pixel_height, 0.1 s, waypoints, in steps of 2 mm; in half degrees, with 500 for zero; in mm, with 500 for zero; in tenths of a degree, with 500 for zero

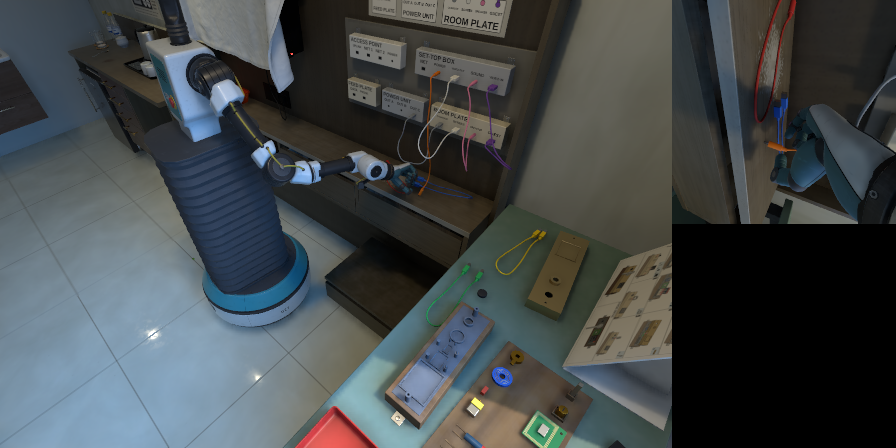R 232 862 1097, 71 65 -27, 34 2 94, 15, tips 17 26 107, 17 68 108, 7 43 73, -10 41 64, -22 39 58. Base. Camera 1643, -5 68 73, 100 7 0

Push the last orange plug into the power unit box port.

R414188387504501498501t500500500i500500500m500500501r500500501l500500501
